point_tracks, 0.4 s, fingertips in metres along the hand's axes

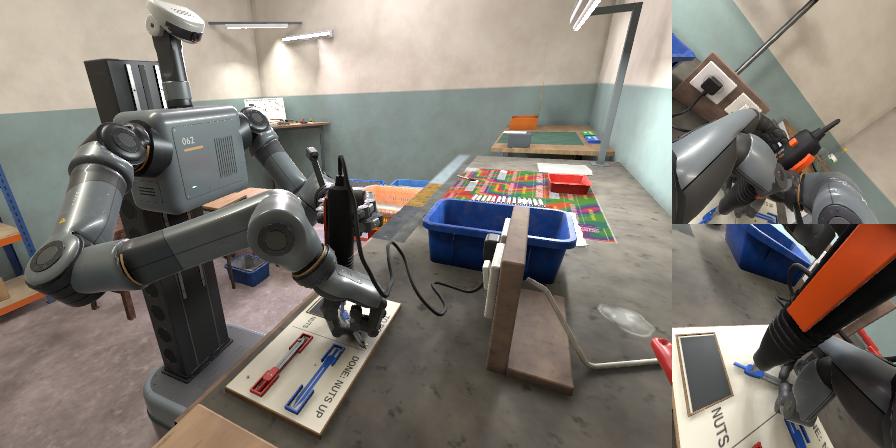R 33 172 535, 3 93 36, 99 -7 10, 0, tips 17 34 108, 24 53 109, 6 45 63, -13 39 58. L 7 -9 522, -30 37 -88, -95 -6 30, 37, tips 18 -20 124, 26 -75 125, 6 -74 124, -13 -37 60. Base. Camera 370, -5 -93 -37
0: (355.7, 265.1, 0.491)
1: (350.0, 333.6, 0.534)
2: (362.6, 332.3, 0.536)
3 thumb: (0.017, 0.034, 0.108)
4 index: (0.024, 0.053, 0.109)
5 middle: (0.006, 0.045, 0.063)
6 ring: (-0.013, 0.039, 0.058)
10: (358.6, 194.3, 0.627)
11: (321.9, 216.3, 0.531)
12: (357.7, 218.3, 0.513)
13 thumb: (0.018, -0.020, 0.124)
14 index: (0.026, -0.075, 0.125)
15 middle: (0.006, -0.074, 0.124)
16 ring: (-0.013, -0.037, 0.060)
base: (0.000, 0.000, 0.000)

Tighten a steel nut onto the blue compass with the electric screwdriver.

0: (355.6, 265.3, 0.492)
1: (349.9, 333.8, 0.534)
2: (362.6, 332.4, 0.536)
3 thumb: (0.018, 0.042, 0.104)
4 index: (0.024, 0.046, 0.104)
6 ring: (-0.013, 0.040, 0.058)
10: (358.5, 194.0, 0.627)
11: (326.3, 216.0, 0.528)
12: (352.8, 217.5, 0.515)
13 thumb: (0.023, -0.057, 0.112)
14 index: (0.024, -0.056, 0.120)
15 middle: (0.006, -0.057, 0.118)
